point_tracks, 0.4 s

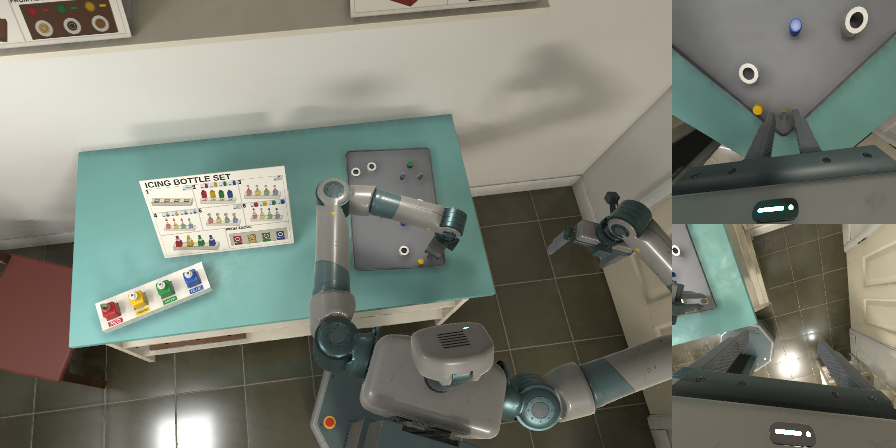R 646 85 1420, -2 37 93, 96 26 -8, 128. L 317 91 1715, -2 37 93, 58 -75 31, 32. Base. Camera 1659, 2 -36 -93
0: (598.2, 239.7, 1.308)
1: (548.9, 247.6, 1.426)
2: (604.3, 262.0, 1.414)
10: (440.9, 238.6, 1.604)
11: (437.4, 245.0, 1.723)
12: (429.0, 257.5, 1.707)
base: (0.000, 0.000, 0.000)

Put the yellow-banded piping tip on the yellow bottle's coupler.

0: (598.1, 239.7, 1.308)
1: (548.9, 247.6, 1.426)
2: (604.2, 262.0, 1.414)
10: (439.9, 240.4, 1.618)
11: (436.5, 246.6, 1.738)
12: (428.2, 259.0, 1.722)
